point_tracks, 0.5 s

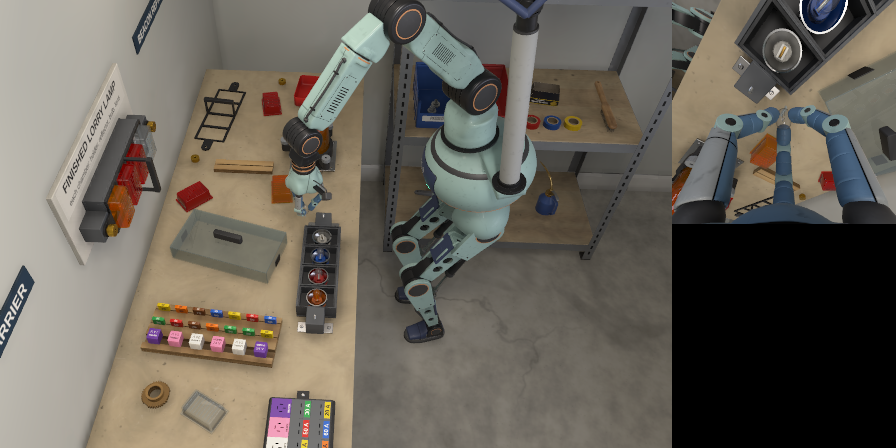R -83 -45 1652, -1 64 76, -98 14 -14, 13, tips 0 -14 146, 12 7 146, -13 7 146. Base. Camera 1323, 0 -65 -76
0: (302.9, 174.6, 1.560)
1: (310.0, 205.3, 1.654)
2: (298.0, 206.9, 1.649)
3: (0.000, -0.014, 0.146)
4: (0.012, 0.007, 0.146)
5: (-0.013, 0.007, 0.146)
base: (0.000, 0.000, 0.000)

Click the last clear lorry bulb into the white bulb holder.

0: (321.5, 192.5, 1.542)
1: (325.5, 223.2, 1.634)
2: (318.1, 224.0, 1.632)
3: (0.000, -0.003, 0.140)
4: (-0.003, -0.001, 0.136)
5: (0.001, -0.001, 0.137)
